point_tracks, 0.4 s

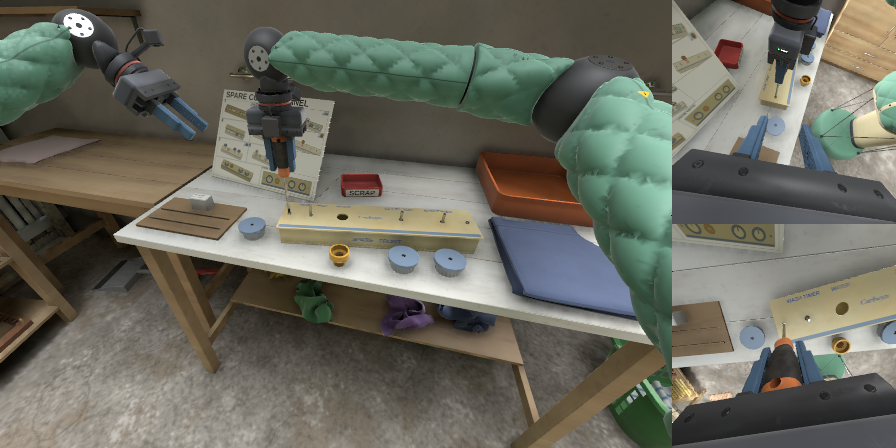R -120 -132 609, 0 81 59, 99 7 -10, 33. L -288 -195 552, 70 60 37, -7 58 -81, 44. Base. Camera 439, 0 -81 -59
0: (274.6, 107.7, 0.539)
1: (270.3, 163.8, 0.612)
2: (293.2, 164.8, 0.607)
10: (135.7, 80.1, 0.507)
11: (185.3, 132.2, 0.526)
12: (200.8, 122.7, 0.578)
base: (0.000, 0.000, 0.000)

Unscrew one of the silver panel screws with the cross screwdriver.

0: (275.6, 109.1, 0.540)
1: (278.0, 166.1, 0.608)
2: (286.6, 164.6, 0.614)
10: (135.6, 80.2, 0.507)
11: (185.2, 132.3, 0.526)
12: (200.8, 122.9, 0.578)
